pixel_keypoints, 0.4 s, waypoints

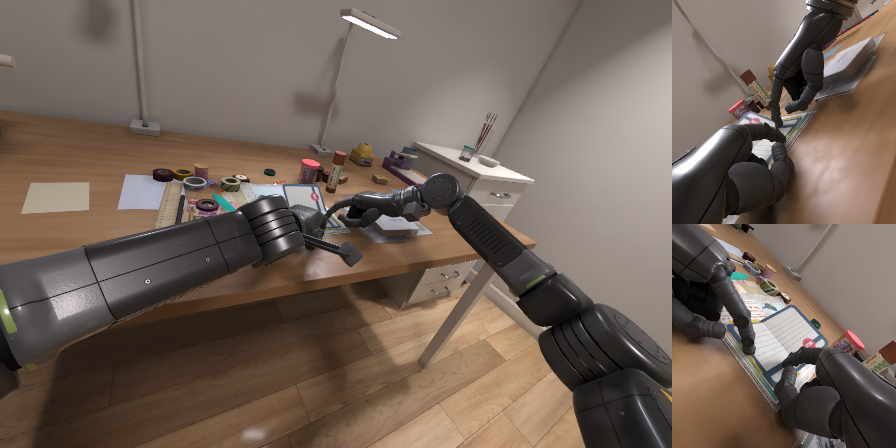R 32 17 619, -46 69 55, -72 -66 23, 0, tips 33 78 94, 29 109 121, 6 40 64, -10 37 59, -22 38 55. L -59 50 532, -11 59 80, -27 76 -60, 0, tips 33 -78 95, 29 -111 121, 5 -41 64, -10 -37 58, -22 -37 54. Camera 1047, 27 -84 -48

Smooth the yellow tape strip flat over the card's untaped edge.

R540452503516514502510507503t500500501i500495502m500500500r500500500l500500500 L463480484462543486466531486t500500500i499504502m500500500r500500500l500500500
